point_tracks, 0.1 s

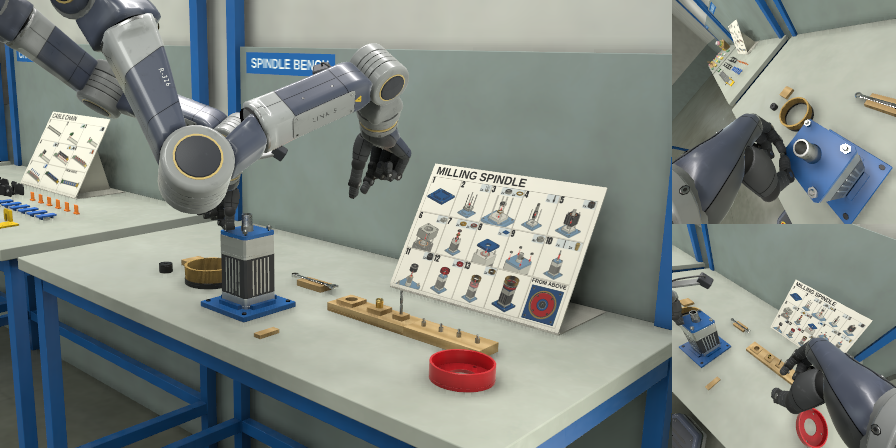R 40 -59 1302, -31 87 38, 49 -19 85, 12, tips 15 28 125, 15 66 125, 6 44 74, -10 40 66, -21 39 60. L -224 16 1605, -1 98 22, 43 21 -88, 0, tips 18 -36 105, 18 -56 108, 6 -44 68, -10 -40 60, -21 -40 55. Base. Camera 1382, 1 -98 -22
0: (383.3, 119.2, 1.257)
1: (354.7, 188.4, 1.289)
2: (363.7, 185.4, 1.316)
3: (0.015, 0.028, 0.125)
4: (0.015, 0.066, 0.125)
5: (0.006, 0.044, 0.074)
6: (-0.010, 0.040, 0.066)
7: (-0.021, 0.039, 0.060)
10: (222.7, 172.0, 1.578)
11: (225.4, 231.8, 1.596)
12: (222.4, 229.7, 1.614)
13: (0.018, -0.036, 0.105)
14: (0.018, -0.056, 0.108)
15: (0.006, -0.044, 0.068)
16: (-0.010, -0.040, 0.060)
17: (-0.021, -0.040, 0.055)
base: (0.000, 0.000, 0.000)

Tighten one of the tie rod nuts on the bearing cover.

0: (382.8, 118.7, 1.257)
1: (354.5, 187.9, 1.289)
2: (363.3, 185.0, 1.315)
5: (0.006, 0.044, 0.075)
7: (-0.021, 0.039, 0.059)
10: (222.2, 171.7, 1.580)
11: (222.6, 231.6, 1.596)
12: (224.1, 229.3, 1.616)
13: (0.019, -0.047, 0.100)
14: (0.021, -0.045, 0.101)
15: (0.006, -0.044, 0.065)
16: (-0.010, -0.041, 0.057)
17: (-0.021, -0.041, 0.053)
